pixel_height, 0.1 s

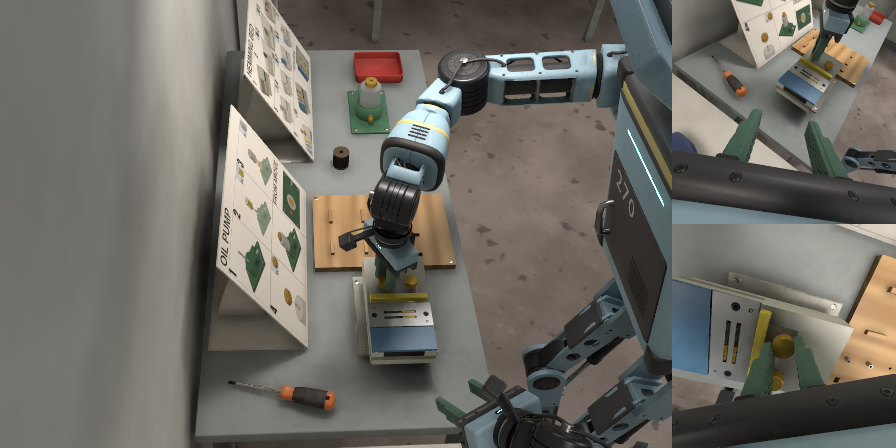R 126 1092 834, 0 100 -1, -51 1 86, 23. L 214 975 522, -41 58 71, 87 0 50, 50. Base. Camera 1193, 2 75 66, 100 -3 0

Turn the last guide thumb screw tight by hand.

R385277101500502500477 L459396219 B500500500
